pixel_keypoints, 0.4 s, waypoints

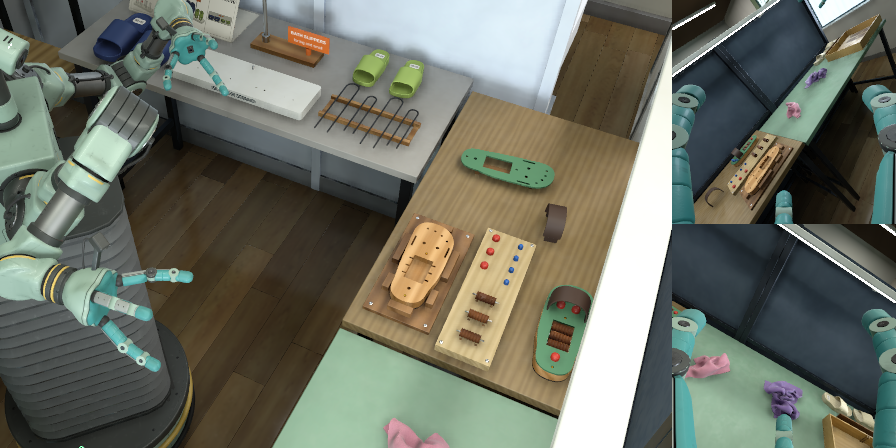R -264 141 1104, 95 29 -12, -30 71 -64, 142, tips 0 -82 147, 71 41 147, -71 41 147. L -308 -345 1689, 39 74 -55, -92 35 -19, 142, tips 0 82 147, 71 -41 147, -71 -41 147. Base. Camera 2268, 4 -66 -75

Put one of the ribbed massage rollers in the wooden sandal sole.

R253601500348577500300704500 L351228500332292500399258500 B584529388
